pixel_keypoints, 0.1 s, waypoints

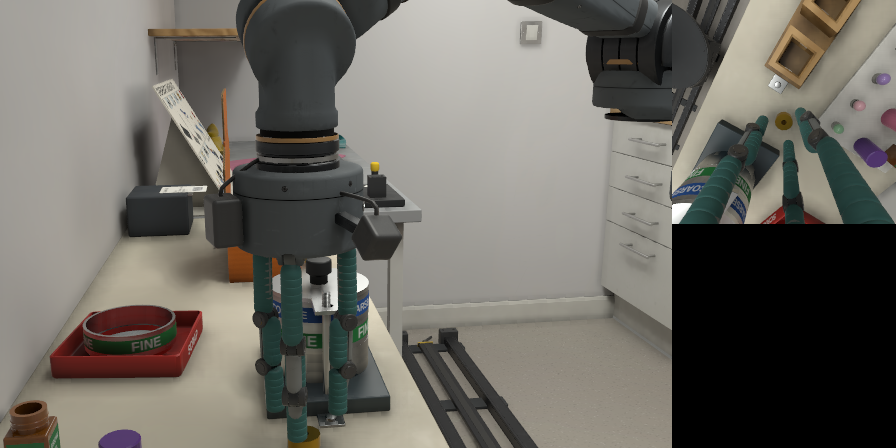R -27 149 595, 1 97 22, -12 22 -97, 46. Camera 325, -1 -97 -23

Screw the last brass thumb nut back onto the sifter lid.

R463558500473740500459795500
